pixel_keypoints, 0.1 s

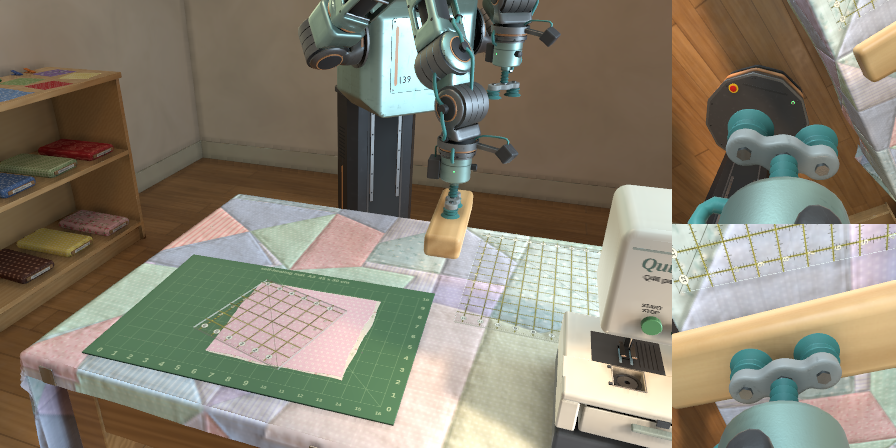R 207 -25 1019, 1 90 44, -30 42 -86, 0. L 328 -251 1119, 1 90 43, -91 19 -37, 40. Camera 510, -1 -90 -43

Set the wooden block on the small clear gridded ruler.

R620380499615473499613479499 L672214500
